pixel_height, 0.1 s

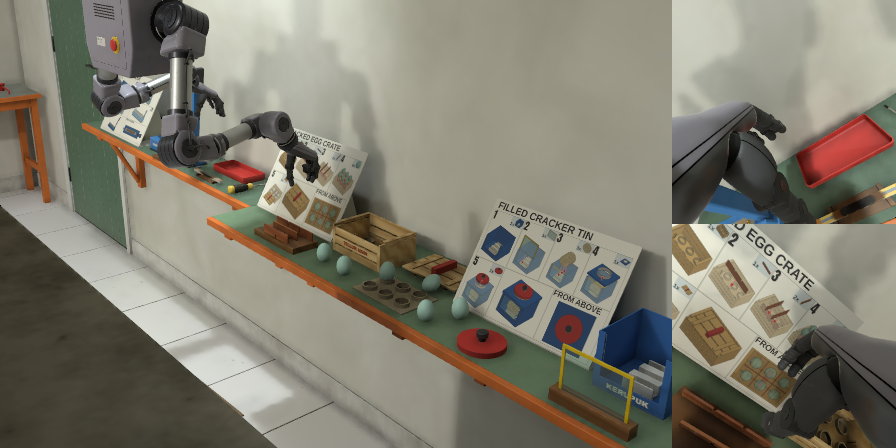R -104 762 2298, -1 100 0, 77 1 64, 55, tips 15 12 124, 24 81 126, 5 82 125, -11 40 66, -27 38 60. L -482 715 2927, 0 100 0, -74 0 -67, 96, tips 15 12 123, 26 -105 124, 5 -106 125, -16 -106 122, -40 -102 103. Base. Camera 956, 0 37 93, 100 0 0

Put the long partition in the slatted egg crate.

R295194144500502500482t500510500i499489500m500489500r500500501l500500500 L208115240500500500500 B500500500
